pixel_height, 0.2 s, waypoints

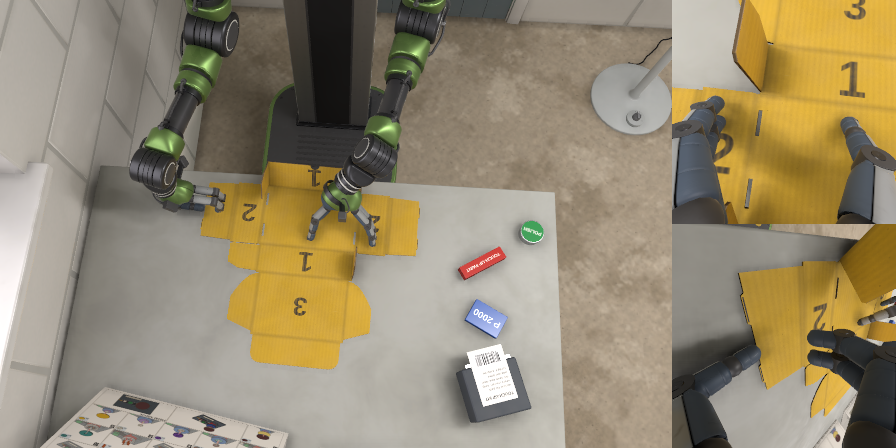R -305 1415 497, 61 79 -6, 78 -61 -8, 45, tips 0 -32 129, 12 31 130, -12 31 131. L 3 1416 424, 0 83 -56, -100 5 6, 126, tips 0 74 145, 12 -72 146, -12 -73 146. Base. Camera 1435, -1 95 31, 100 1 0

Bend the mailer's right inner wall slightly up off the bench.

R216208019500500500501t500500500i500500500m500500500 L341237001502500499488t500497501i500500500m500514504 B500500500
